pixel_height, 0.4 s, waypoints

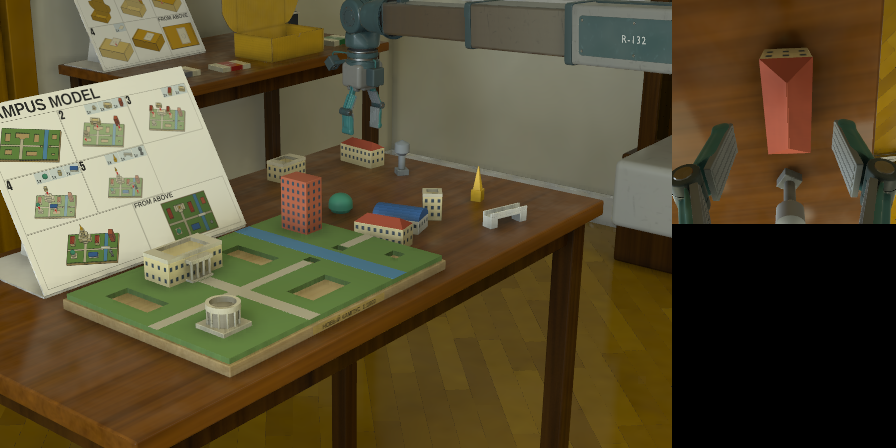R 52 566 2223, 0 100 0, 72 0 69, 68. Base. Camera 646, 0 33 94, 100 0 0

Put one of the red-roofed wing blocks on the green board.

R361148030501500500500
